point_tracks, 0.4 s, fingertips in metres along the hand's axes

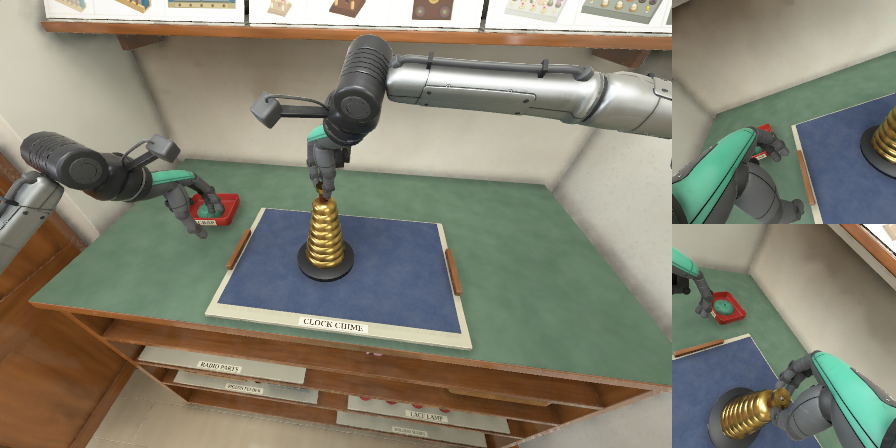R -21 -67 472, -1 74 67, -32 -64 70, 20, tips 15 30 124, 24 64 125, 6 65 125, -10 42 56, -22 41 51. L -247 -10 506, 29 70 65, 5 67 -74, 59, tips 15 -10 124, 24 -84 126, 6 -84 125, -10 -40 66, -21 -39 59. Base. Camera 483, 1 -74 -68
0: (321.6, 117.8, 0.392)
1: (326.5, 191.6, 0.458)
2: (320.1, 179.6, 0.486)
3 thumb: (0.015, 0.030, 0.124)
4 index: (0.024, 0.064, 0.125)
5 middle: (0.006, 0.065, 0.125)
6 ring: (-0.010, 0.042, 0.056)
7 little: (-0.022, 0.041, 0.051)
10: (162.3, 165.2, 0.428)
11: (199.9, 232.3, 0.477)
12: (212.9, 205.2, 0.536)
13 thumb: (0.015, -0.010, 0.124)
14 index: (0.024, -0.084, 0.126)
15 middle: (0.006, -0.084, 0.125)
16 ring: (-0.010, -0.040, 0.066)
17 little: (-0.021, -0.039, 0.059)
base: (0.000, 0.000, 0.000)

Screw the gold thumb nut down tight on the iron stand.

0: (321.2, 116.5, 0.391)
1: (321.9, 188.3, 0.463)
2: (324.5, 180.6, 0.481)
3 thumb: (0.018, 0.054, 0.115)
4 index: (0.022, 0.055, 0.122)
5 middle: (0.005, 0.053, 0.120)
7 little: (-0.021, 0.041, 0.052)
10: (162.2, 165.0, 0.428)
11: (199.8, 232.1, 0.477)
12: (212.8, 205.0, 0.536)
13 thumb: (0.015, -0.009, 0.124)
